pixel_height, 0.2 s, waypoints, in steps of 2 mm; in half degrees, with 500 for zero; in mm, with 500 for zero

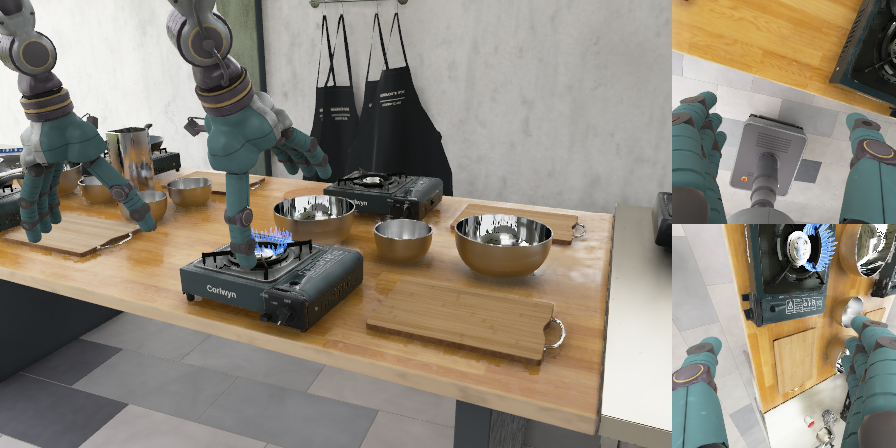R -112 309 974, 23 88 42, 42 -48 77, 202, tips 0 -119 232, 37 117 235, 0 116 235, -37 116 235. L -512 369 1095, 9 98 20, 98 -6 -17, 202, tips 0 119 232, 37 -117 234, 0 -117 234, -37 -117 234. Camera 1337, -1 33 94, 100 2 0

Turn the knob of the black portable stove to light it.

R277203518499500500500t500500501i500500500m500500500r500500500 L088218487499500501499t500500500r500500500
